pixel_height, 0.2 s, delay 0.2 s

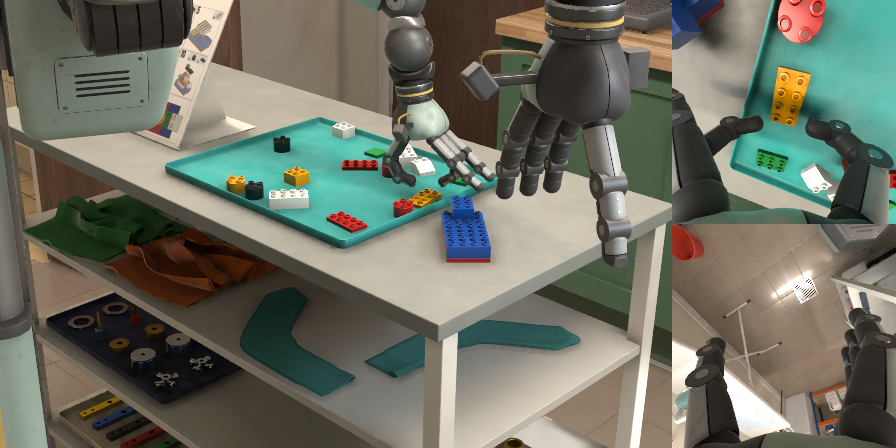R 188 358 838, 0 100 0, -29 0 96, 126, tips 0 -75 145, 23 74 147, 0 74 147, -23 74 147. L 145 677 1693, 15 99 -8, -87 17 47, 41, tips 0 31 129, 23 -100 131, 0 -28 131, -23 -101 131. Base. Camera 702, 0 40 92, 100 1 0

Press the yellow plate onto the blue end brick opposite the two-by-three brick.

R568208345500500500500 L426196006500500500499t500500500i500497497m500500500r500497497 B500500500
